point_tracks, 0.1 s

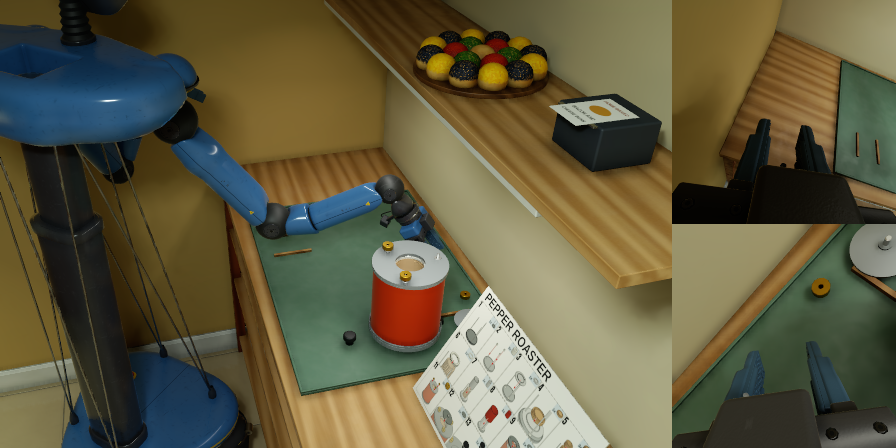R 265 75 1819, 57 74 36, -35 62 -70, 44. L -428 -402 2136, 79 32 52, 39 39 -83, 28. Base. Camera 1156, 1 -84 -55
0: (410.3, 218.0, 1.776)
1: (437.3, 243.4, 1.842)
2: (431.2, 259.0, 1.797)
10: (163.3, 78.5, 2.074)
11: (200.3, 96.7, 2.116)
12: (196.9, 93.1, 2.156)
base: (0.000, 0.000, 0.000)

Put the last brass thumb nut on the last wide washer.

0: (420.4, 231.2, 1.755)
1: (448.5, 256.9, 1.816)
2: (444.3, 272.0, 1.767)
10: (163.4, 78.5, 2.074)
11: (200.4, 96.8, 2.117)
12: (196.9, 93.2, 2.157)
